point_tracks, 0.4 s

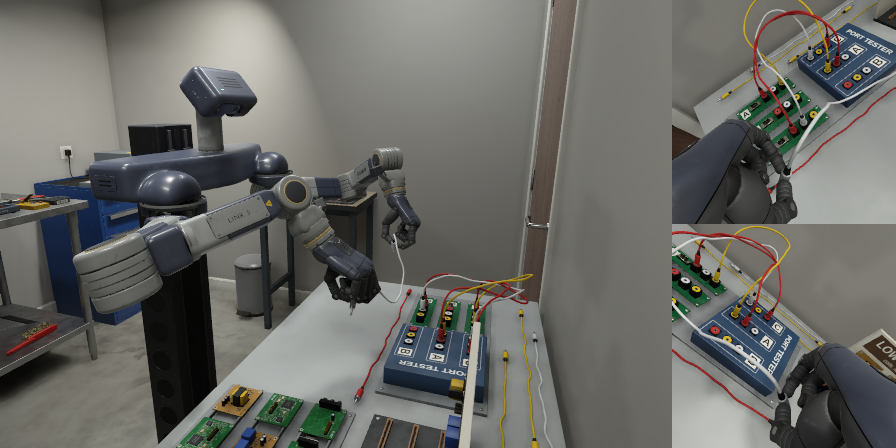R 32 153 830, 2 96 29, 97 6 -25, 0, tips 17 37 106, 18 59 108, 7 44 68, -10 40 61, -20 38 55. L 149 61 1145, -36 92 14, -81 -38 45, 0, tips 17 -37 106, 19 -58 108, 6 -43 65, -9 -41 58, -20 -38 54. Base. Camera 508, 0 -97 -26
0: (351.5, 244.1, 0.796)
1: (346.8, 303.2, 0.833)
2: (357.1, 304.3, 0.828)
3: (0.017, 0.037, 0.106)
4: (0.018, 0.059, 0.108)
5: (0.007, 0.044, 0.068)
6: (-0.010, 0.040, 0.061)
7: (-0.020, 0.038, 0.055)
10: (409.4, 203.6, 1.129)
11: (388.6, 244.8, 1.150)
12: (395.3, 247.9, 1.141)
13: (0.017, -0.037, 0.106)
14: (0.019, -0.058, 0.108)
15: (0.006, -0.043, 0.065)
16: (-0.009, -0.041, 0.058)
17: (-0.020, -0.038, 0.054)
base: (0.000, 0.000, 0.000)

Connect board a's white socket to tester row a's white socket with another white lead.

0: (385.5, 248.7, 0.760)
1: (382.6, 298.7, 0.829)
2: (393.1, 299.8, 0.823)
3: (0.022, 0.062, 0.087)
4: (0.024, 0.034, 0.089)
5: (0.007, 0.044, 0.069)
6: (-0.010, 0.040, 0.060)
10: (436.3, 203.3, 1.092)
11: (412.4, 245.3, 1.094)
12: (419.4, 248.3, 1.082)
13: (0.021, -0.062, 0.087)
14: (0.025, -0.032, 0.087)
15: (0.006, -0.043, 0.066)
17: (-0.020, -0.038, 0.055)
